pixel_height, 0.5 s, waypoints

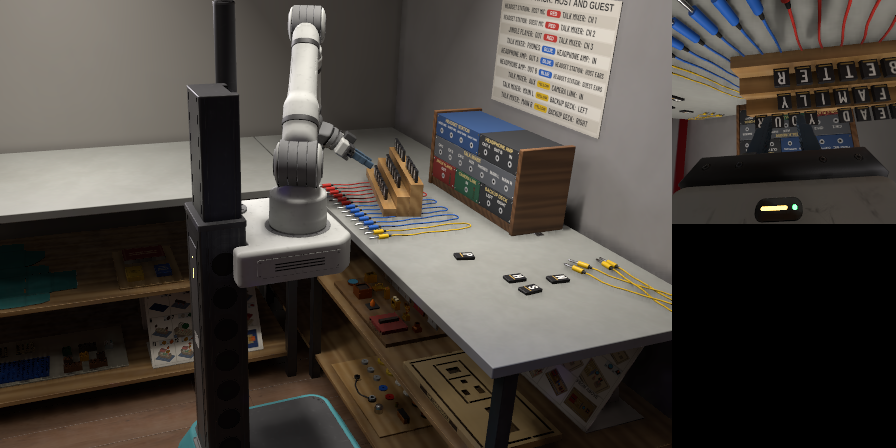R 121 648 2123, 83 55 8, -9 -1 100, 35. Base. Camera 796, 1 38 93, 100 -3 0

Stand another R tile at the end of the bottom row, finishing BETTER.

R364154174500500500563
